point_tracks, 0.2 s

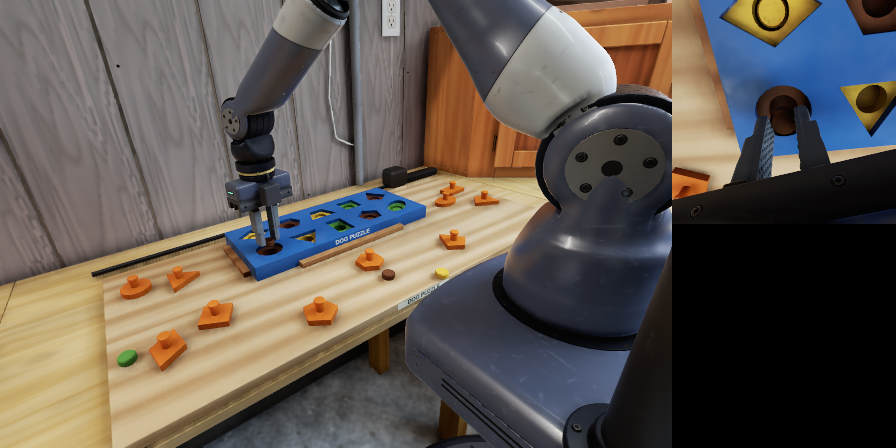R -133 24 669, 6 90 42, 72 -33 60, 21. Base. Camera 372, -6 -90 -42
0: (256.7, 176.1, 0.618)
1: (257.5, 239.2, 0.656)
2: (275.4, 231.7, 0.681)
base: (0.000, 0.000, 0.000)

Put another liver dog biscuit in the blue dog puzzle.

0: (257.7, 182.3, 0.622)
1: (258.9, 244.5, 0.661)
2: (275.7, 237.1, 0.685)
